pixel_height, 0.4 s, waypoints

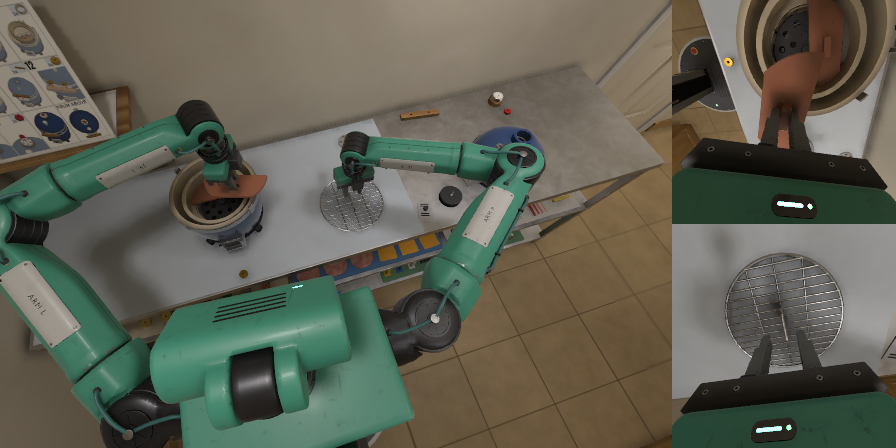R 44 864 507, 0 100 0, 96 0 29, 35. L -269 682 427, -1 100 -1, 1 1 100, 13. Base. Camera 940, -1 91 41, 100 1 0

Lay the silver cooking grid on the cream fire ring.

R351190076 L212195185501466500487 B500500500
